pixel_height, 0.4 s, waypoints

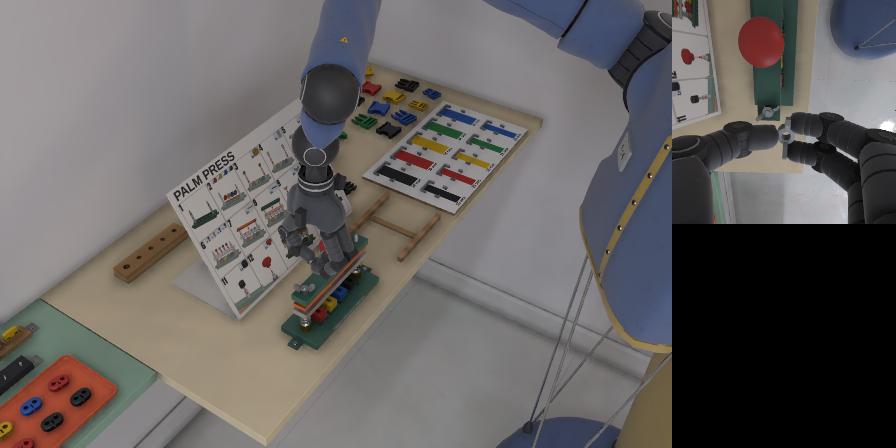R -39 953 990, -2 100 -1, 80 1 -60, 7, tips 0 -16 158, 15 13 160, -15 13 160. Camera 1156, 0 65 76, 100 0 0

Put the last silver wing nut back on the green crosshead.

R345229215500498498493t500502499i500498499m500498499
